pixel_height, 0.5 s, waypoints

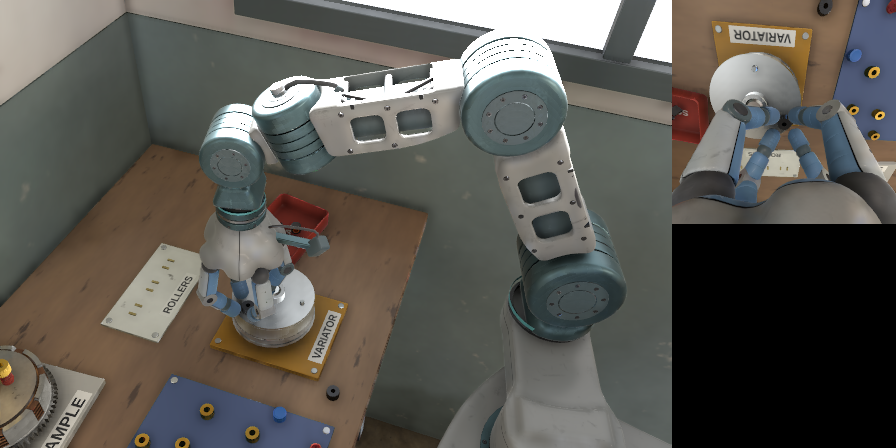R -87 671 546, 0 100 0, -86 0 -51, 23, tips 0 -21 157, 21 0 157, 0 21 158, -21 0 157. Camera 764, 4 69 72, 100 -5 0

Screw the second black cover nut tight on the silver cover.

R247300090500378500499t500501500i500500500m500500500r500500500
